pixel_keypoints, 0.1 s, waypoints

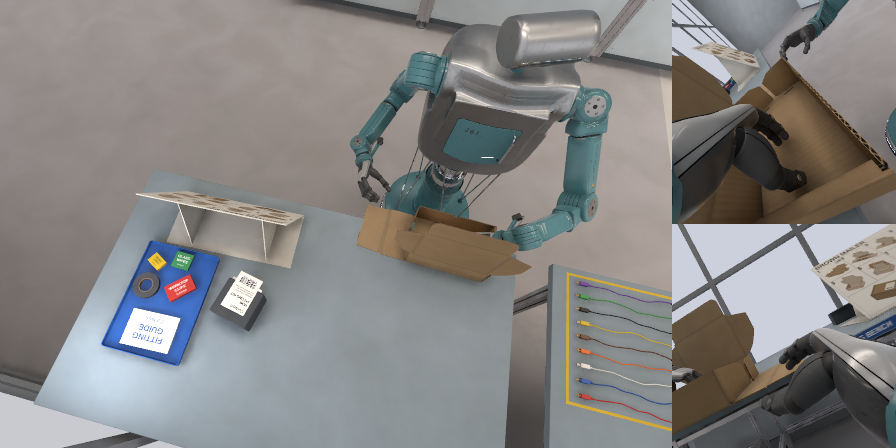R 161 -109 1335, 66 73 -15, -65 47 -60, 55, tips 15 12 124, 21 82 126, 4 82 125. L 422 82 1249, -4 40 92, 99 17 -3, 55, tips 16 -12 124, 21 -82 125, 4 -82 125. Base. Camera 2056, 3 -39 -92

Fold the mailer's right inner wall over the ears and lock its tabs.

R522416501552445503537460498t500500499i500500500m500500499 L641517500640540499615534500t500500500i500499500m500500500 B500500500
